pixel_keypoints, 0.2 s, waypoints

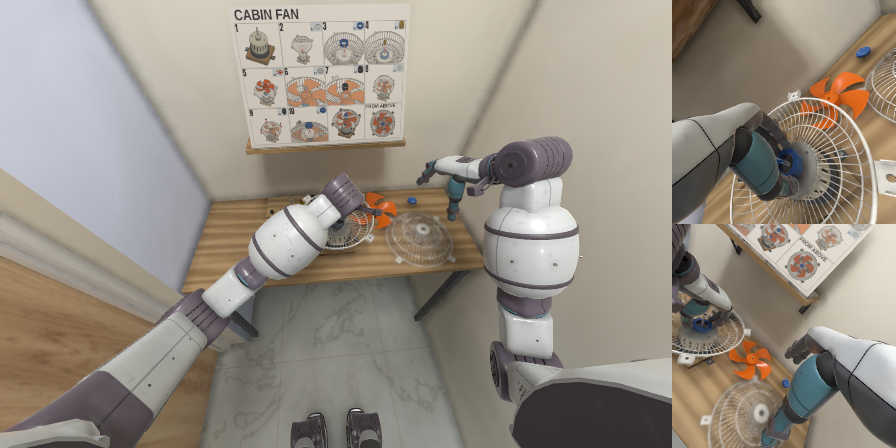R 290 -79 644, 1 53 85, -37 -79 50, 119, tips 21 -14 152, 30 130 154, 6 130 155. L 2 -20 781, -18 60 78, -5 78 -62, 47, tips 21 -20 153, 33 -88 155, 8 -87 155. Base. Head -5 51. Camera 731, 0 -63 -78

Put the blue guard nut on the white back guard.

R617411501614485501586433500t500500500i500500500m500500500 L507455504499500509500482498t501487498i499507499m500505498 B500500500 E500500
